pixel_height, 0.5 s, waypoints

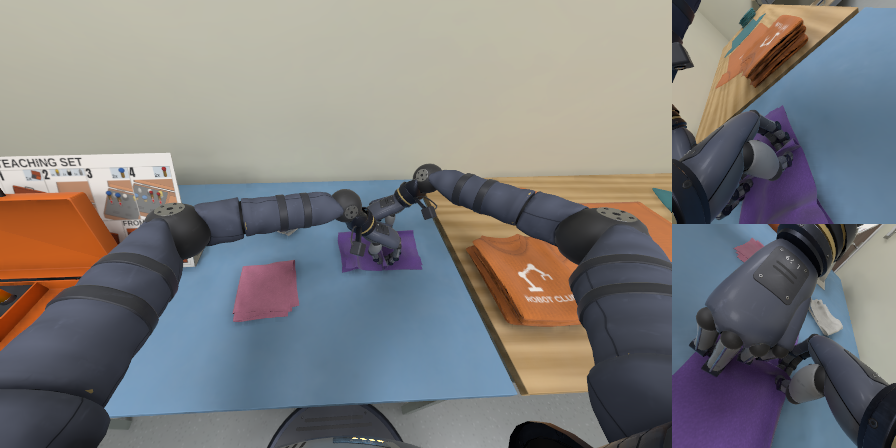R 125 518 460, -2 100 0, -100 -2 0, 1, tips 16 41 122, 23 57 123, 6 57 124, -10 42 58, -22 41 53. L 128 518 361, 2 100 0, -100 2 -4, 2, tips 16 -41 122, 23 -57 124, 6 -58 124, -10 -41 59, -21 -40 53. Base. Head -3 46. Camera 532, 0 72 70, 100 0 0

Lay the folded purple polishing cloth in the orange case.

R376232021500500500499t500506498i499497499m500496499r500501498l500501499 L381258021500500500498t500493498i499505499m500504499r499498497l500499499 B500500500
